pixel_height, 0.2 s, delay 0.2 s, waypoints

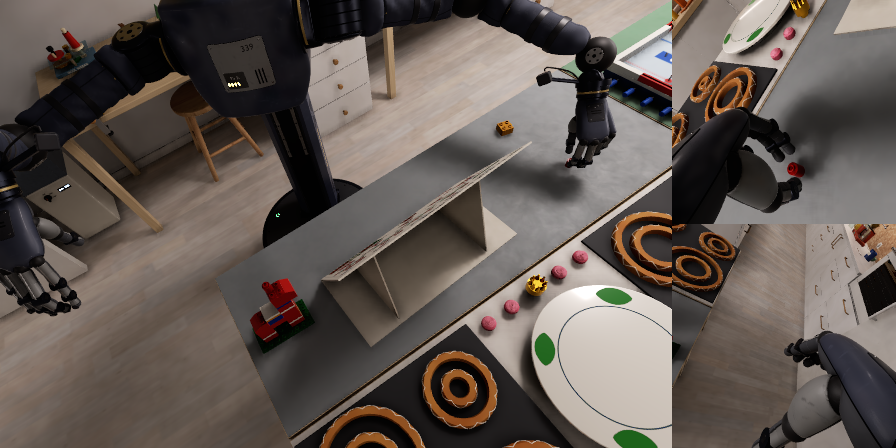R -503 461 264, 0 100 0, 29 0 -96, 96, tips 15 -12 123, 21 106 124, 4 106 125, -13 107 122, -28 104 102. L 444 761 632, 0 100 0, 1 0 100, 26, tips 15 -26 124, 24 -67 125, 7 -66 125, -10 -40 66, -21 -39 60. Base. Camera 796, -15 83 54, 98 17 0

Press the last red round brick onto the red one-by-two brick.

R072270334 L570158023500500500487t500494500i500508500m500509500r500500500l501500500 B500500500
